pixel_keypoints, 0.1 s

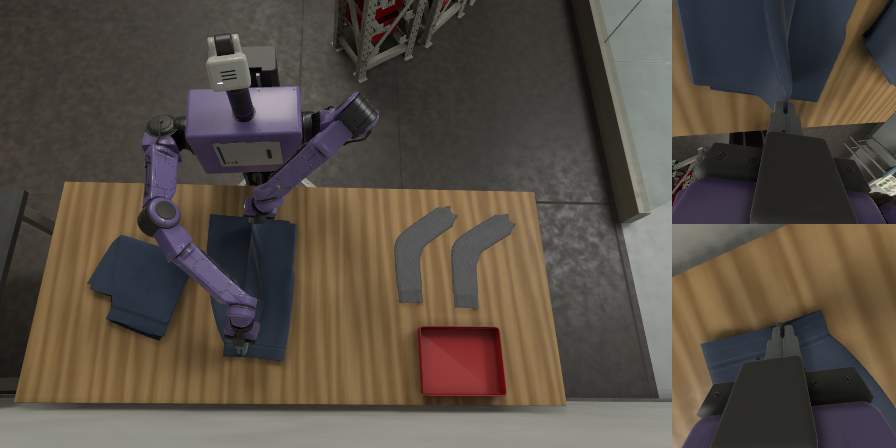R -294 393 1378, -12 76 64, -98 -18 3, 4. L -266 -19 1410, -37 29 88, -93 -8 -37, 4. Base. Camera 2274, 4 -33 -94

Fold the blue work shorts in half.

R405650499408685499403684499 L417474517408490517412491515
